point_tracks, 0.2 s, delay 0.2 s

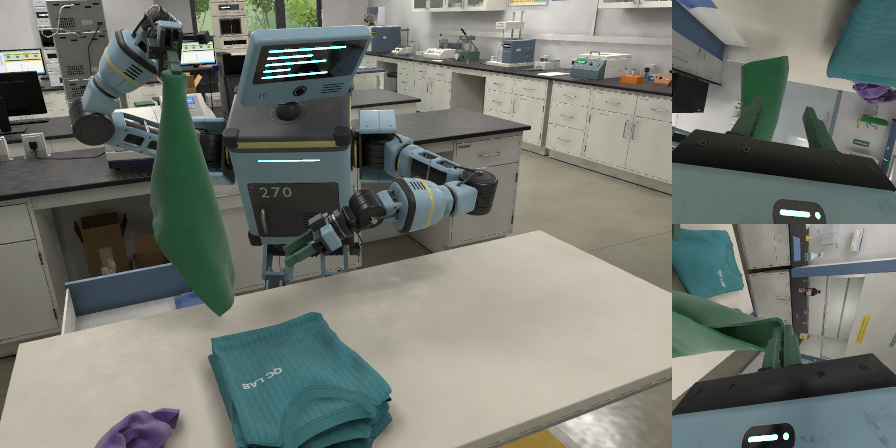R -336 -316 1113, 34 71 -62, 27 -70 -66, 3. L -107 71 1230, -86 51 9, 13 38 -92, 56. Base. Camera 1516, -3 -93 -37
0: (166.4, 43.7, 1.187)
1: (174.4, 77.0, 1.120)
2: (175.1, 67.3, 1.105)
10: (333.1, 227.4, 1.219)
11: (289.7, 260.9, 1.195)
12: (288.0, 246.8, 1.265)
base: (0.000, 0.000, 0.000)

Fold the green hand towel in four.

0: (157.9, 44.2, 1.186)
1: (175.6, 76.6, 1.128)
2: (177.9, 67.4, 1.116)
10: (335.5, 231.9, 1.205)
11: (289.5, 263.4, 1.190)
12: (291.2, 248.8, 1.261)
